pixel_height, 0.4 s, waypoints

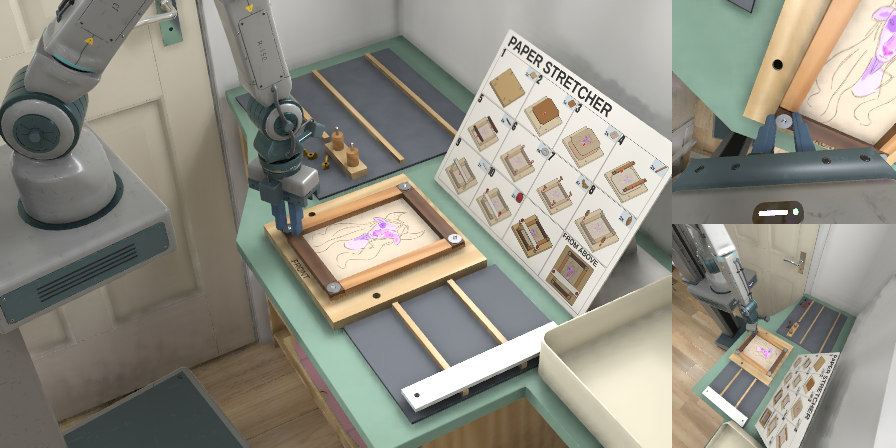R -146 1016 1210, 0 100 0, 84 0 -54, 21. Base. Camera 1065, -4 64 76, 100 7 0

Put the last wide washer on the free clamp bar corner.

R288224049500500500511
